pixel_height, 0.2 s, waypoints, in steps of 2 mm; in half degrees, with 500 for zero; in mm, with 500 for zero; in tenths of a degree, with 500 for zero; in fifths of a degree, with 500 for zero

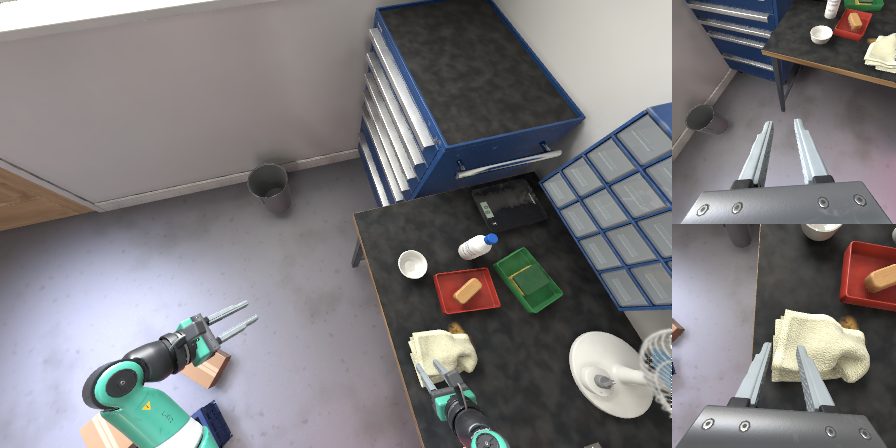R 242 740 -114, -9 91 41, 98 0 20, 36. L -206 613 17, 51 74 43, 65 0 -76, 30. Base. Head 0 69. Camera 1556, 0 93 36, 100 0 0

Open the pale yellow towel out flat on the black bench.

R428356395506500501500 L246312472 B500500500
